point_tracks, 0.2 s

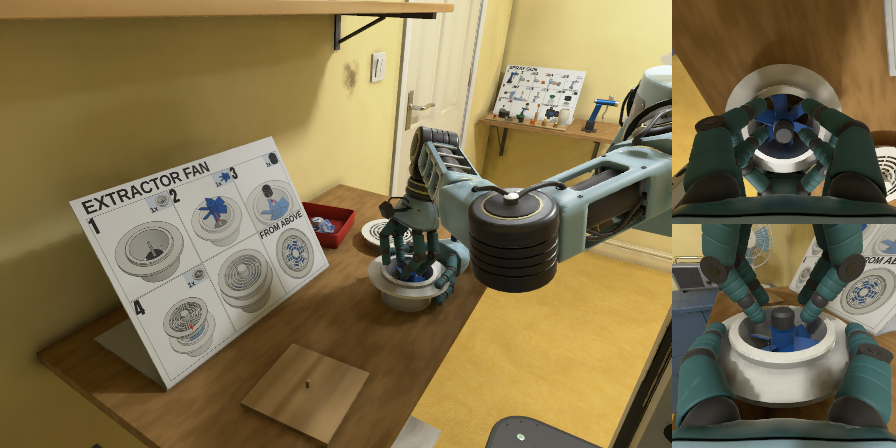R 152 100 872, -81 34 -48, -59 -38 71, 112, tips 20 -68 130, 19 71 129, -19 70 130, -19 -70 129. L 127 74 837, -18 92 35, -58 -38 72, 35, tips 19 26 131, 19 -26 131, -19 -26 131, -19 26 131. Base. Camera 520, 2 -89 -45
0: (454.3, 251.6, 0.930)
1: (437.8, 291.0, 0.825)
2: (389.9, 259.5, 0.919)
3: (0.020, -0.068, 0.130)
4: (0.019, 0.071, 0.129)
5: (-0.019, 0.070, 0.130)
6: (-0.019, -0.070, 0.129)
10: (418.3, 202.5, 0.795)
11: (392.8, 256.0, 0.857)
12: (413.0, 269.2, 0.817)
13: (0.019, 0.026, 0.131)
14: (0.019, -0.026, 0.131)
15: (-0.019, -0.026, 0.131)
16: (-0.019, 0.026, 0.131)
base: (0.000, 0.000, 0.000)

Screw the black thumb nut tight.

0: (453.9, 253.2, 0.932)
1: (437.6, 293.0, 0.827)
2: (389.7, 261.6, 0.921)
3: (0.018, -0.068, 0.130)
10: (415.8, 202.3, 0.798)
11: (393.0, 262.2, 0.838)
12: (422.3, 267.5, 0.824)
